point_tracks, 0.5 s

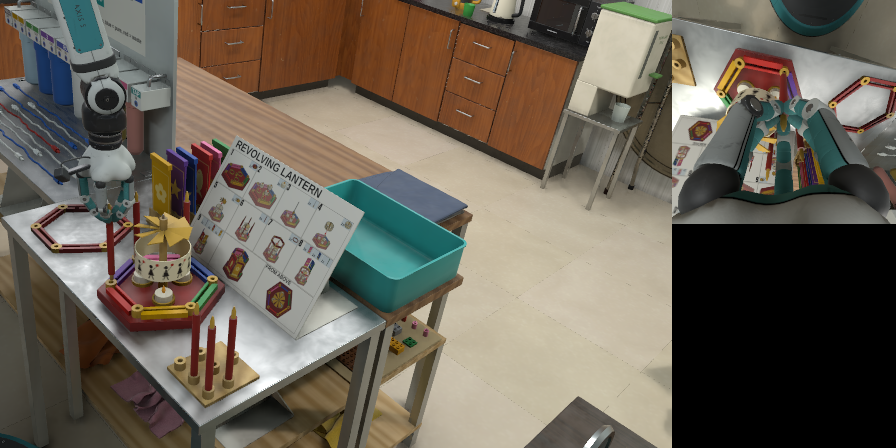R -448 -21 1313, -13 86 50, -4 -51 86, 8, tips 0 -12 146, 11 -3 147, 7 9 146, -8 9 147, -12 -4 146. Base. Camera 1715, 14 -85 -50
0: (105.4, 157.3, 1.253)
1: (106.1, 215.9, 1.301)
2: (109.7, 209.0, 1.325)
3: (0.000, -0.012, 0.146)
4: (0.011, -0.003, 0.147)
5: (0.007, 0.009, 0.146)
6: (-0.008, 0.009, 0.147)
7: (-0.012, -0.004, 0.146)
base: (0.000, 0.000, 0.000)

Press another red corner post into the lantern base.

0: (105.1, 160.6, 1.256)
1: (106.0, 218.7, 1.305)
2: (109.2, 212.3, 1.327)
3: (0.000, 0.004, 0.136)
4: (-0.014, 0.005, 0.129)
5: (-0.007, -0.011, 0.129)
6: (0.008, -0.012, 0.128)
7: (0.012, 0.002, 0.129)
